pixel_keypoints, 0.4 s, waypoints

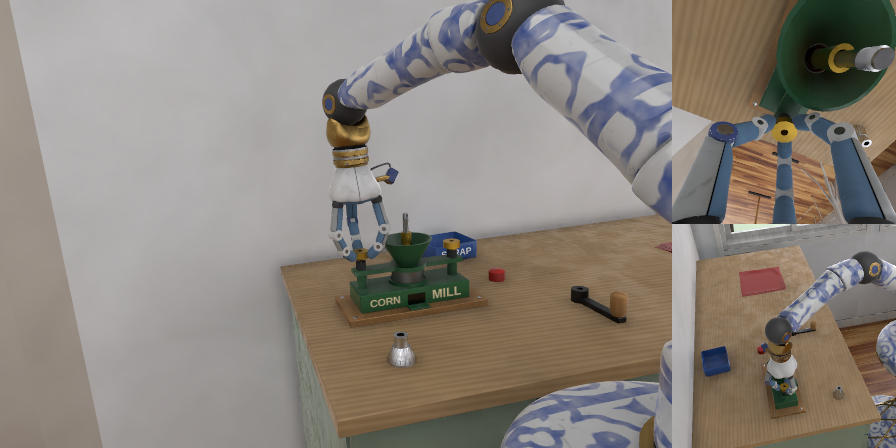R 42 46 890, 11 97 24, 16 22 -96, 23, tips 0 -19 146, 17 10 147, -17 11 146. Base. Camera 369, -8 -97 -23

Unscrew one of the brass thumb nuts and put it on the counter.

R516434499521531502523542496t500499500i501500500m499501500 B500500500
